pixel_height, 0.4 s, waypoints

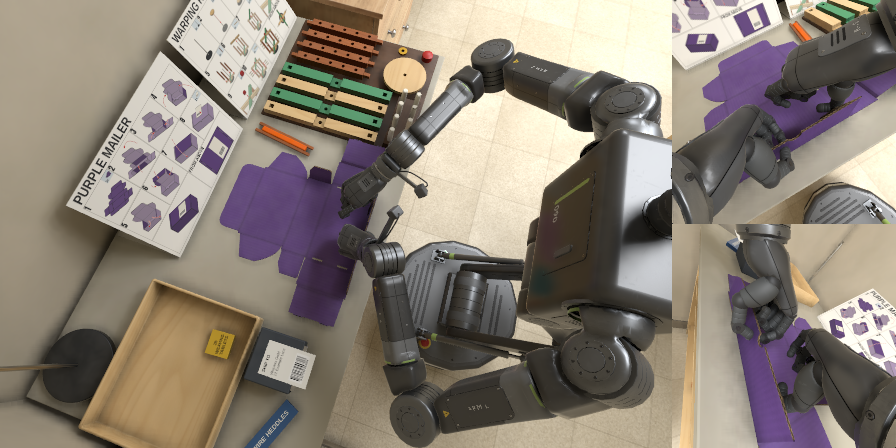R 51 956 352, -17 98 -12, -82 -21 -54, 26, tips 13 19 106, 16 77 107, 6 43 74, -10 40 66, -21 39 59. L 70 962 284, 30 92 25, 88 -17 -44, 0, tips 18 -35 105, 20 -50 106, 7 -45 63, -10 -44 57, -22 -42 51. Base. Camera 999, 0 95 31, 100 0 0

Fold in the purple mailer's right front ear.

R355190092500500500503t504497500i500501500m500500501r500499500l500500500 L361236031499499500500t502478488i504515488m500501500r500501499l500500500 B500500500
